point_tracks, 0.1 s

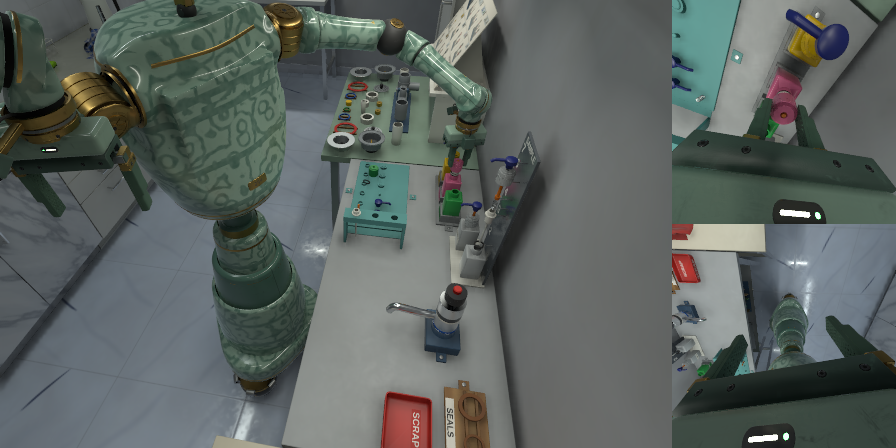R -328 -29 531, 2 69 72, -100 7 -4, 110. L 378 -193 1186, 2 69 72, 100 -7 5, 33. Base. Camera 880, -1 -69 -72
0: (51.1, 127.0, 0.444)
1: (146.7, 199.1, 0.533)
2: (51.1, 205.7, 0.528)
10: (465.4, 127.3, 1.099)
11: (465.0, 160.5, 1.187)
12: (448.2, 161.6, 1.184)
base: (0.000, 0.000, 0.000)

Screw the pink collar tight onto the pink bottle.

0: (51.1, 127.1, 0.444)
1: (146.7, 199.1, 0.533)
2: (51.1, 205.7, 0.528)
10: (465.1, 128.0, 1.101)
11: (463.4, 161.2, 1.188)
12: (449.3, 162.2, 1.186)
